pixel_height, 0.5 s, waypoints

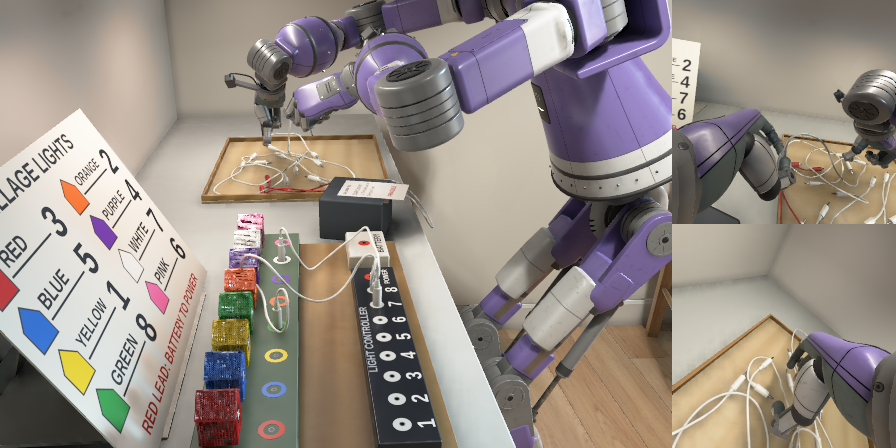R -164 404 1393, 0 100 0, -13 0 99, 35, tips 15 12 111, 15 81 112, 6 44 74, -10 40 66. L -59 303 1166, -23 74 63, 94 0 34, 0, tips 20 -36 106, 19 -55 108, 7 -45 63, -10 -43 55. Base. Camera 465, -1 40 92, 100 1 0

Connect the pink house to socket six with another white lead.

R265141061500500500499t500500500i500500499m500500500r500500500 L339123158500514499500t501481488i504518487m500501500r500501500 B500500500
